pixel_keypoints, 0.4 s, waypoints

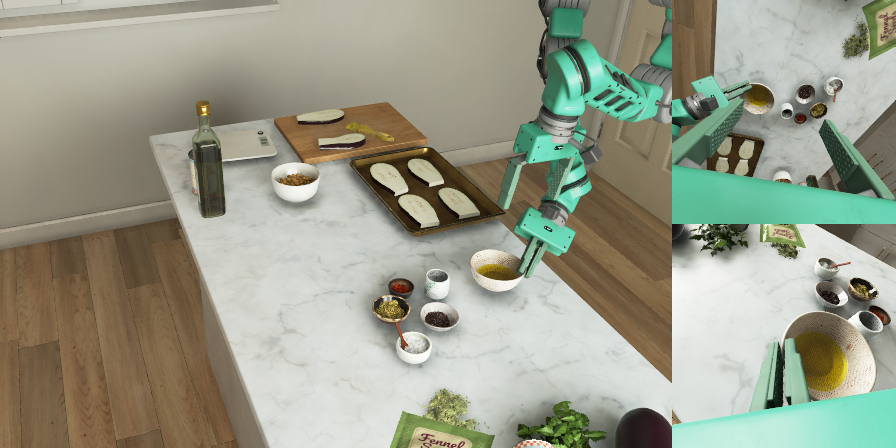R 386 111 1490, -48 84 -26, -87 -49 4, 6. L 346 -51 1285, -14 80 58, -88 16 -44, 104. Base. Camera 960, 2 -84 -55

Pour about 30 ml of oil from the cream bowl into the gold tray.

R710486488690562487682554487 L712369500 B500500500
